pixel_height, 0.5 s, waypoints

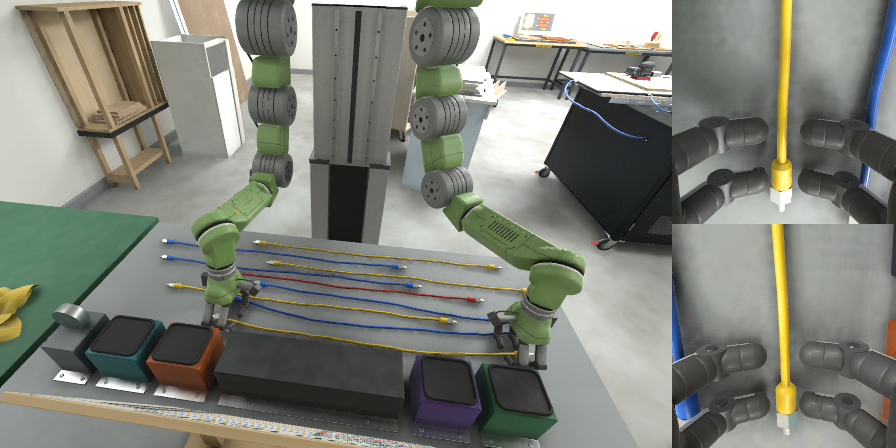R -240 659 457, -3 99 -14, -24 -14 -96, 19, tips 18 -17 130, 18 17 131, -18 17 131, -18 -17 131. L 418 659 380, -1 100 -9, 0 9 100, 18, tips 18 17 131, 18 -17 131, -18 -17 131, -18 17 131. Base. Camera 662, 2 61 79, 100 -3 0

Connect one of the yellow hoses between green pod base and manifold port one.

R229321000499500501484t500507501i500490500m500497500r500504500 L510355000499500499484t500493500i500510500m500504500r500498500 B500500500
